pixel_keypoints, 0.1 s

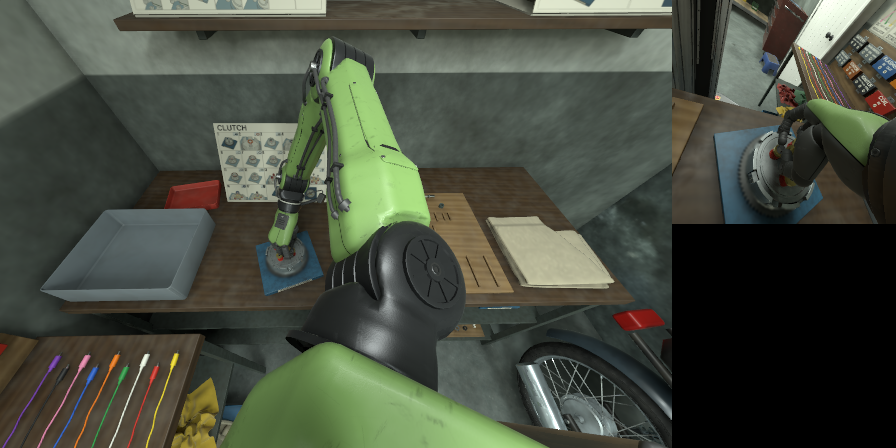R -140 81 692, 0 62 79, -40 72 -57, 0, tips 13 36 107, 25 54 108, 7 45 69, -11 42 61. Base. Head -66 52. Camera 690, 0 -61 -79

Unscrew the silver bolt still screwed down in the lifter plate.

R447502501456534501452541501t496500499i503503500m500500499r500500500 B500500500
